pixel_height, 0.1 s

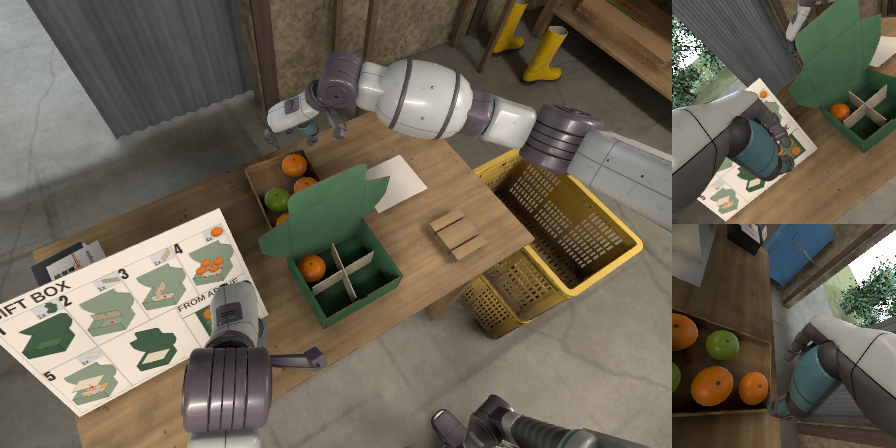R -75 762 663, 2 97 25, -100 3 -1, 46, tips 22 12 153, 22 104 155, 9 54 93. L -113 669 169, 0 100 1, 35 1 -94, 14, tips 22 -41 153, 30 -75 154, 6 -75 155. Base. Camera 910, 4 87 49, 100 -5 0

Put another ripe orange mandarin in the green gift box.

R291144115500501502500t500500500i500500500m500500500 L249327241500500500501t500500500i500500500m500500501
